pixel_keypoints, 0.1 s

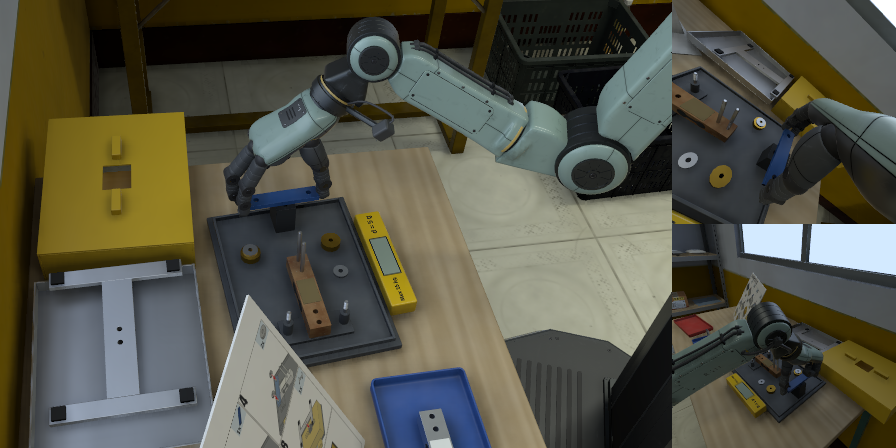R -79 -43 1216, -7 67 74, -96 16 -24, 103, tips 20 -4 149, 31 118 150, 8 118 150, -14 52 67. Base. Camera 951, 8 -67 -74

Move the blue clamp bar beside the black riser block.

R448365501481448499411464502t500509501i500496501m500495500r500500500 B500500500
